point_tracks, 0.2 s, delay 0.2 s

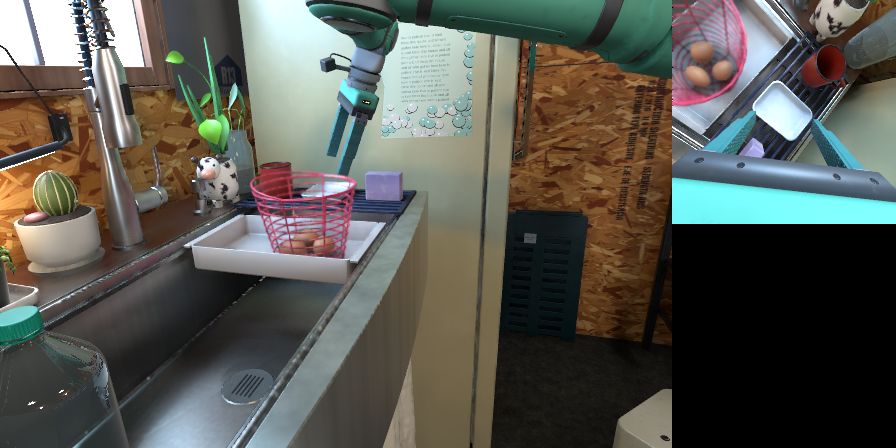R 4 -145 965, -28 85 44, -22 -50 84, 103. Camera 1222, -6 -95 -32
0: (352.4, 107.7, 0.912)
1: (343.1, 169.8, 0.913)
2: (330.8, 149.4, 1.016)

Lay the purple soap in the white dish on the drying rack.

0: (358.9, 107.1, 0.890)
1: (340.1, 169.1, 0.905)
2: (343.7, 146.0, 1.007)
